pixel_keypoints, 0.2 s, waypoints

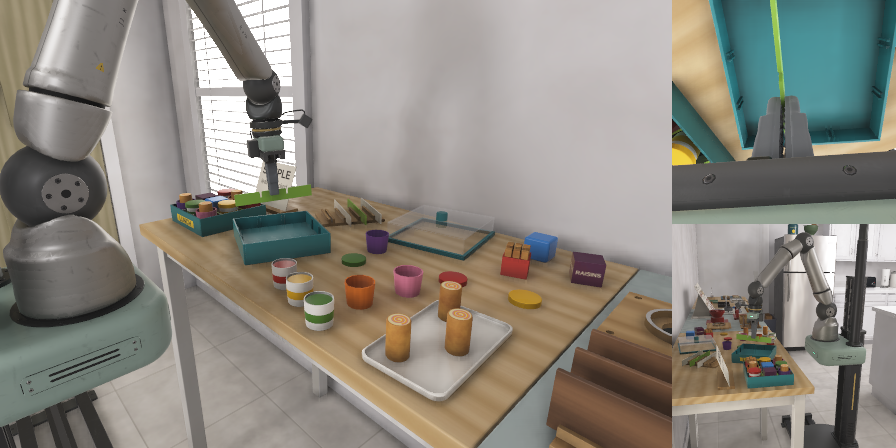R -141 -79 924, 6 94 33, 34 29 -89, 2. Base. Camera 339, -1 -95 -31

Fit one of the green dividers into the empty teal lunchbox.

R432374506437453502438455509 B500500500
